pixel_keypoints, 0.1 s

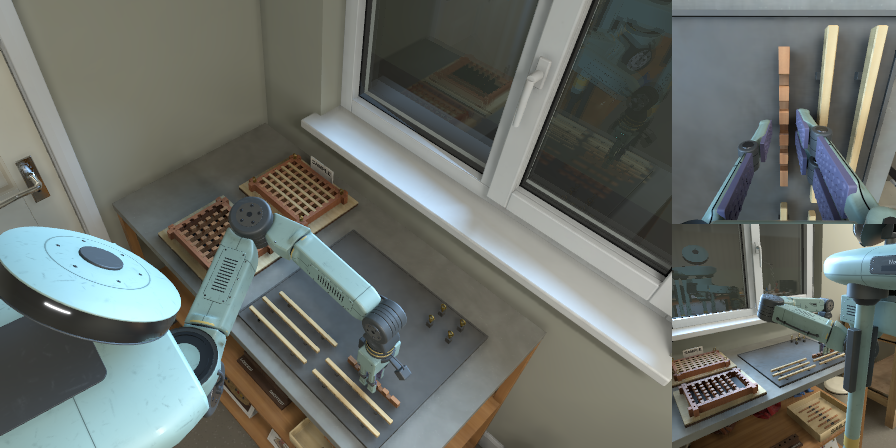R 89 360 1306, -4 66 75, -72 50 -48, 27. Base. Camera 1250, 4 -66 -75

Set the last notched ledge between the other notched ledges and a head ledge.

R541689500539722495534731505 B500500500
